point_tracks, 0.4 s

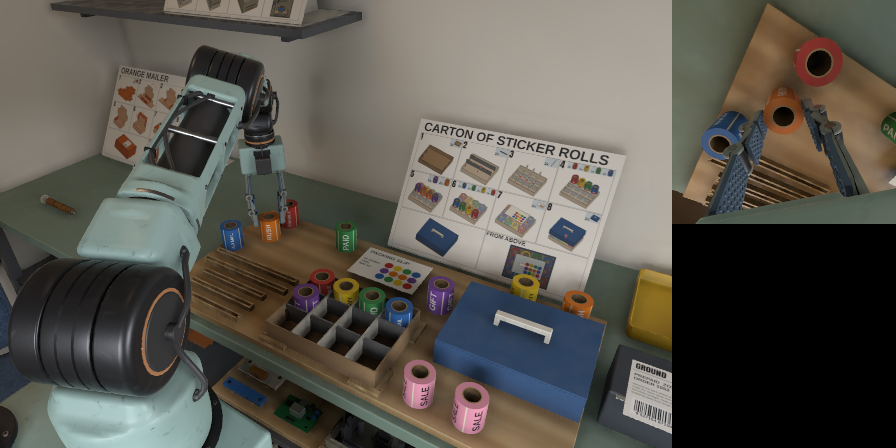R -157 -21 1150, 3 85 53, 98 -13 16, 48. Base. Camera 664, -3 -85 -53
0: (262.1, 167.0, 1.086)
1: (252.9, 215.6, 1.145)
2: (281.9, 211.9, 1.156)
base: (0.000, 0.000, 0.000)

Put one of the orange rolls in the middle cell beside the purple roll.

0: (261.9, 164.8, 1.083)
1: (255.4, 213.3, 1.143)
2: (279.0, 210.3, 1.152)
